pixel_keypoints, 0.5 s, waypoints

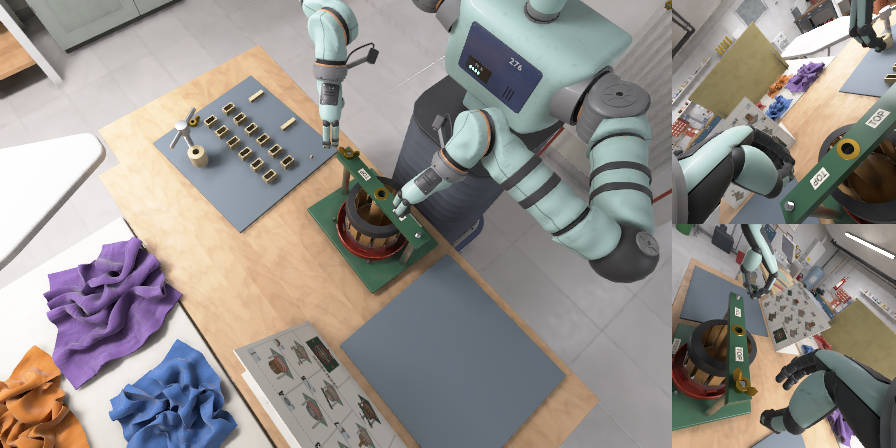R -5 -191 844, 1 41 91, -15 90 -40, 36, tips 13 15 104, 20 63 105, 5 64 105. L 140 -35 788, -4 39 92, 81 -53 26, 0, tips 14 -41 98, 19 -50 103, 5 -48 102. Base. Camera 952, 4 -40 -92

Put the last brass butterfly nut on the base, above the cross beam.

R436273577457325561437349566t500501500i500500500m500500500 L545349521546397522528414513t499521507i501491502m500489503 B500500500
